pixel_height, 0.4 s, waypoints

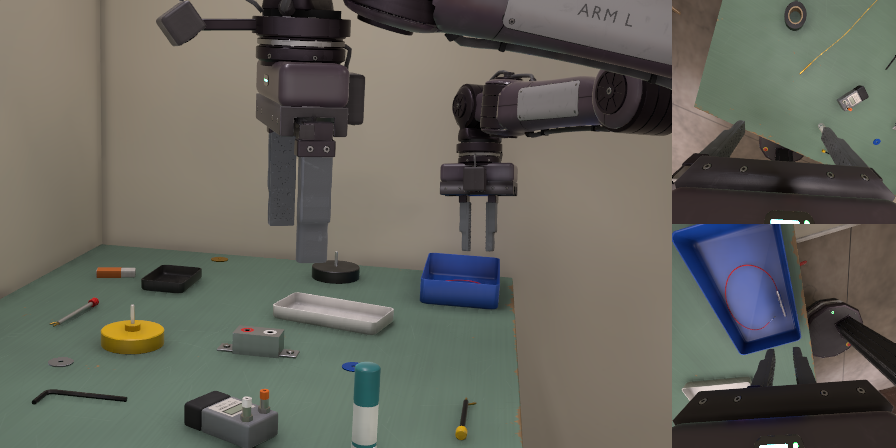R 230 320 1403, 2 97 -23, 94 -10 -32, 25. L -24 149 685, 0 100 0, -23 0 97, 110. Base. Camera 418, 1 21 98, 100 -4 0

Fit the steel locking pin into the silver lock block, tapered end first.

R488251076495477503500 L294225269500500500500 B500500500
